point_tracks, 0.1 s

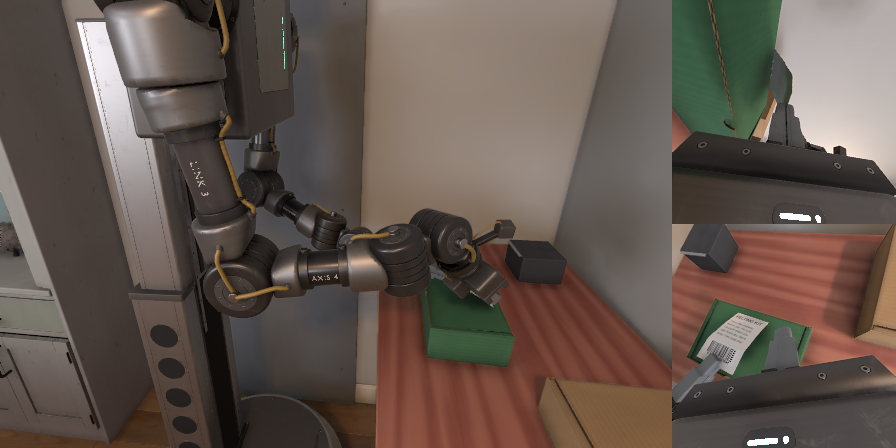R 288 132 649, 63 55 54, 37 40 -84, 0. L 232 109 759, 88 30 -37, 14 -91 -40, 0. Base. Camera 513, 0 -92 -38
0: (463.0, 262.6, 0.584)
1: (487.4, 291.7, 0.657)
2: (495.4, 298.0, 0.641)
10: (390.7, 255.0, 0.804)
11: (444.1, 269.5, 0.755)
12: (441.7, 277.4, 0.763)
base: (0.000, 0.000, 0.000)

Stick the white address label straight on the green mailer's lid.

0: (462.7, 262.9, 0.583)
1: (486.9, 291.8, 0.657)
2: (495.4, 298.4, 0.639)
10: (390.3, 254.8, 0.803)
11: (443.8, 269.2, 0.754)
12: (441.4, 277.1, 0.762)
